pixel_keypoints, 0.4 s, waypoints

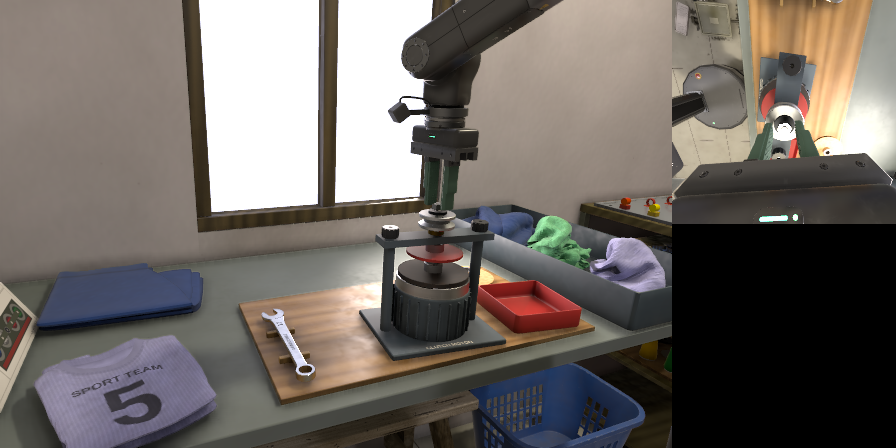R 173 -40 773, -1 96 27, -48 -25 84, 31. Base. Camera 423, 2 -96 -28

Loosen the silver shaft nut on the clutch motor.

R607355500603465516599461485 B500500500
